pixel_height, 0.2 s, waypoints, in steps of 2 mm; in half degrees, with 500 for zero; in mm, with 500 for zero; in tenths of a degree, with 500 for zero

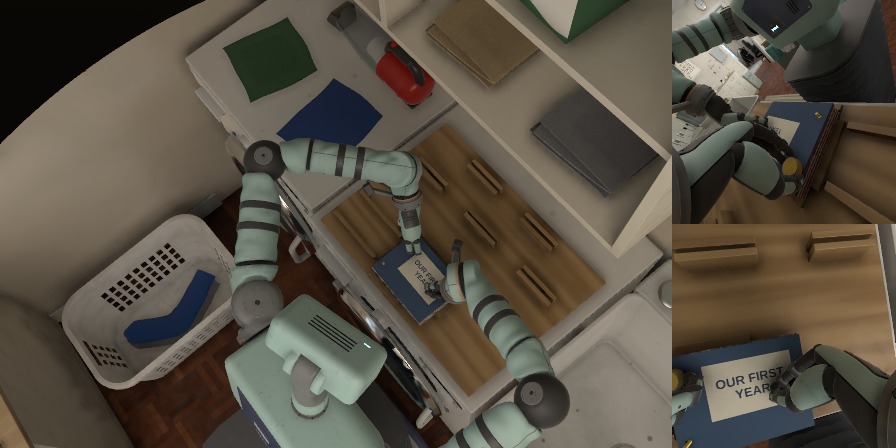R 1 1574 455, -73 62 28, 58 79 -22, 0, tips 13 33 104, 18 41 105, 4 37 103. L -40 1572 572, 0 100 0, -23 0 97, 25, tips 14 -21 104, 20 -60 105, 4 -58 105. Base. Camera 2485, -12 92 36, 99 13 0

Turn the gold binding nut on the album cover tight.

R430288454500500501500t500503499i499497499m499504502 L409240456500475500501t500500500i500500500m500499500 B500500500
